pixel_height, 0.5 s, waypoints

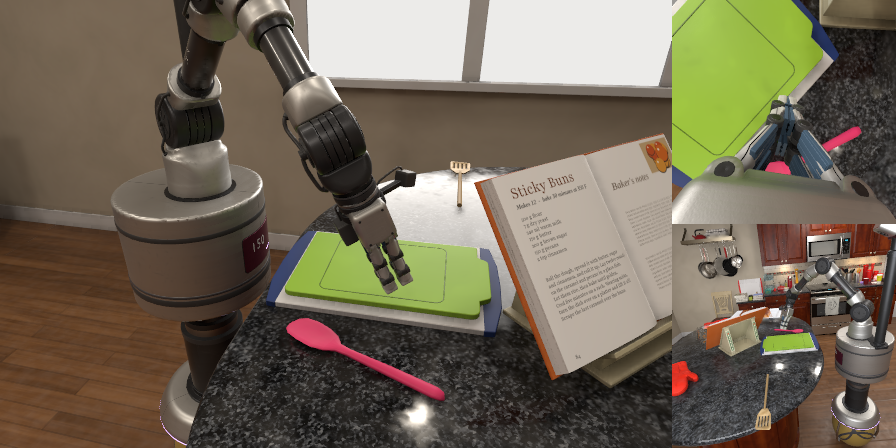R 89 418 628, 38 92 11, 28 0 -96, 0. Camera 503, -1 45 89, 100 1 0

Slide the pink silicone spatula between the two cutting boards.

R392301042505500484500
